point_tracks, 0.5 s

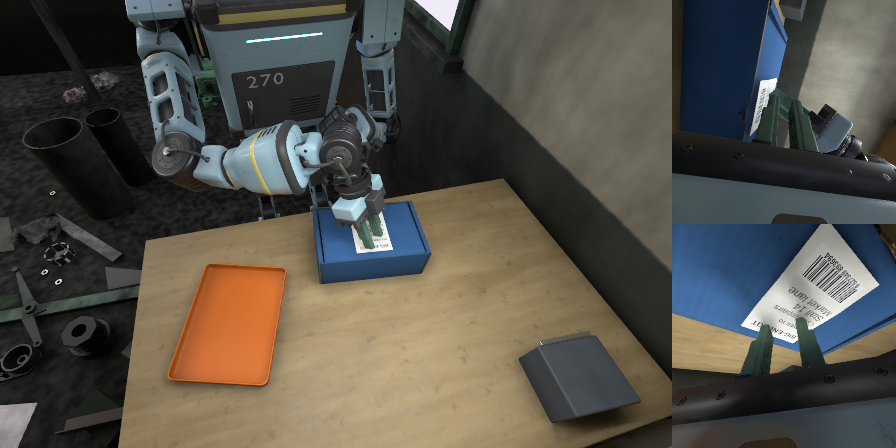R 77 27 662, 33 75 58, 53 -65 54, 28. L 80 -75 714, 37 83 -41, 8 -47 -88, 13. Base. Camera 1483, 3 -62 -78
0: (355.1, 189.4, 0.593)
1: (366.4, 243.9, 0.649)
2: (377.1, 228.4, 0.675)
10: (349.7, 150.1, 0.763)
11: (372.1, 185.5, 0.699)
12: (369.4, 193.7, 0.728)
base: (0.000, 0.000, 0.000)

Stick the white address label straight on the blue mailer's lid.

0: (355.3, 191.5, 0.596)
1: (366.2, 245.4, 0.653)
2: (376.9, 229.9, 0.679)
10: (390.2, 140.2, 0.705)
11: (423.0, 179.2, 0.655)
12: (417.0, 187.2, 0.685)
